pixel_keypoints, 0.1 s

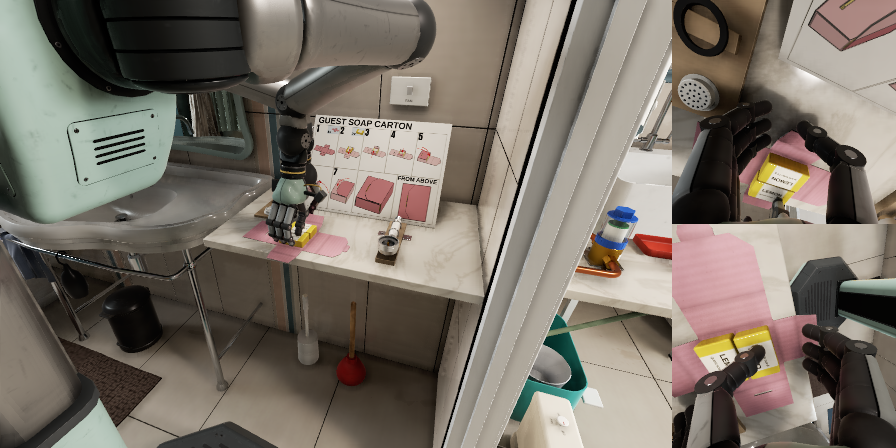R -113 25 818, -7 93 35, -47 28 -84, 43, tips 0 -31 145, 23 29 146, 0 29 146, -23 29 146. L -101 -44 975, -2 87 50, 100 1 2, 28, tips 0 24 145, 23 -22 147, 0 -22 147, -23 -22 147. Base. Camera 1326, 0 -87 -49

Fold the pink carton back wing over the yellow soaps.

R457446501463509504446521496t500498500i500500500m500500500r500500500 L466422500476479501457476506t500500500i500500500m500501500r500500500 B500500500
